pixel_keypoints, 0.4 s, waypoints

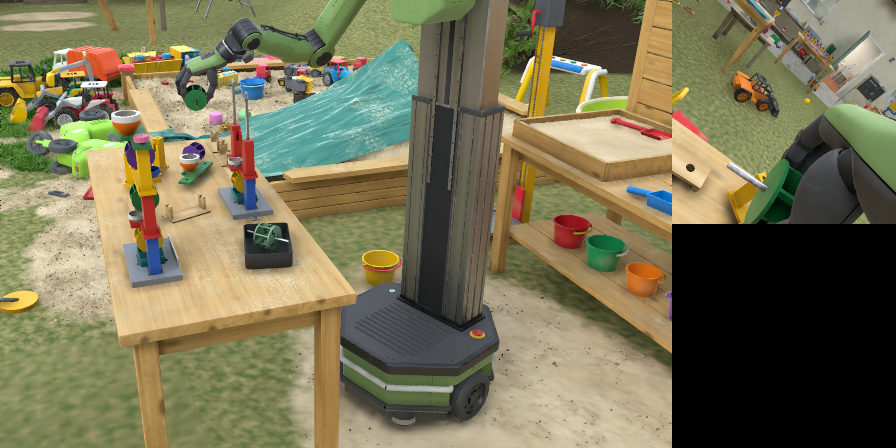R -385 -346 1936, -28 84 47, -92 -10 -37, 40, tips 16 18 124, 21 72 125, 4 74 125, -13 79 122. Base. Camera 776, 1 -91 -42

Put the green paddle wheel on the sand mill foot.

R375228463379296461361293464t500516497i500490498m500495499r501496499 B500500500
